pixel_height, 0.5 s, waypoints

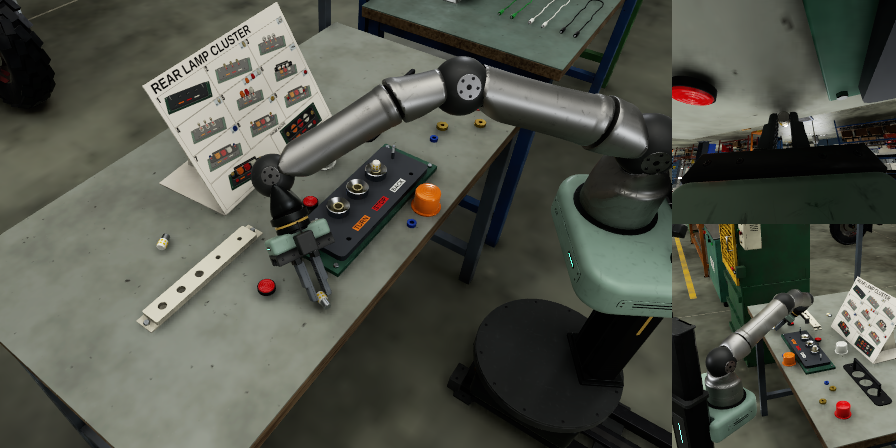R -26 784 577, 36 71 -60, 86 0 52, 17. Base. Camera 810, 0 73 69, 100 -1 0

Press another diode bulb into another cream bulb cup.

R325249072545490531492 B500500500
